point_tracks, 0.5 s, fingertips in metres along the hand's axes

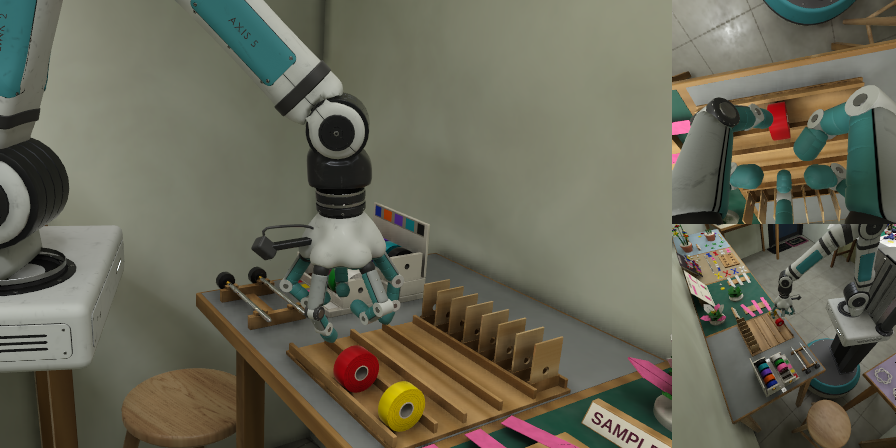R 11 125 833, 3 94 33, 55 -29 78, 60, tips 0 -32 144, 25 -8 109, 16 22 109, -32 45 147, -26 -9 108. Base. Camera 448, 4 -96 -28
0: (340.8, 232.6, 0.793)
1: (326.0, 334.1, 0.801)
2: (359.8, 308.4, 0.864)
3 thumb: (0.000, -0.032, 0.144)
4 index: (0.025, -0.008, 0.109)
5 middle: (0.016, 0.022, 0.109)
6 ring: (-0.032, 0.045, 0.147)
7 little: (-0.026, -0.009, 0.108)
base: (0.000, 0.000, 0.000)

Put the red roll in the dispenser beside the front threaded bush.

0: (340.7, 239.8, 0.796)
1: (326.1, 340.7, 0.805)
2: (359.5, 315.0, 0.867)
3 thumb: (0.000, -0.031, 0.143)
